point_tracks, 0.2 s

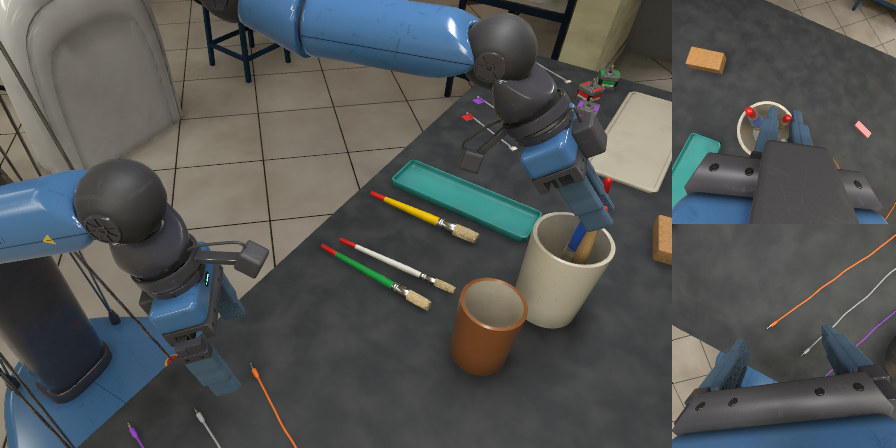R -126 140 589, 28 72 64, 9 64 -76, 94. L 303 -14 590, 61 73 31, -41 63 -66, 18. Camera 606, 0 -72 -69
0: (177.4, 276.3, 0.513)
1: (230.4, 305.8, 0.632)
2: (223.0, 387.0, 0.546)
10: (545.7, 130.0, 0.553)
11: (594.5, 221.0, 0.577)
12: (596.8, 201.0, 0.602)

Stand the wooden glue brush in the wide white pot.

0: (177.5, 276.4, 0.513)
1: (230.5, 305.8, 0.632)
2: (223.1, 387.0, 0.546)
10: (541.4, 126.5, 0.553)
11: (590.1, 219.1, 0.576)
12: (592.9, 196.6, 0.604)
